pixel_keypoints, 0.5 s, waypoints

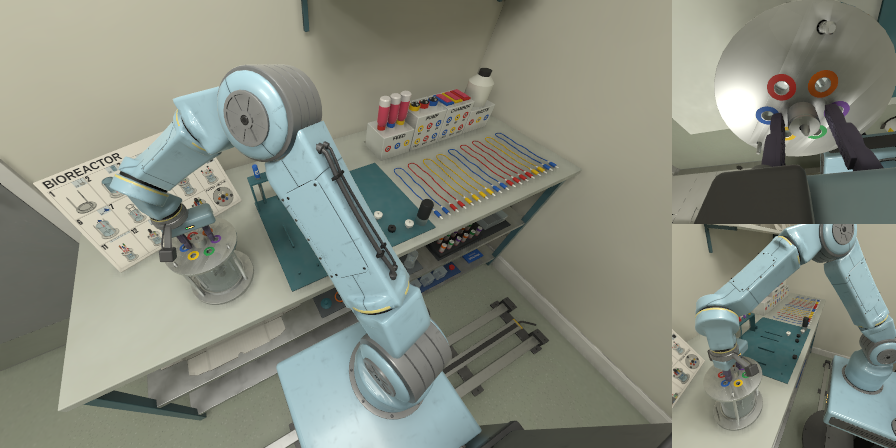R -350 45 636, 1 63 78, 88 -37 29, 41. Base. Camera 710, 0 -63 -78

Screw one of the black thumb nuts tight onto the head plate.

R344451443357516449380499454 B500500500
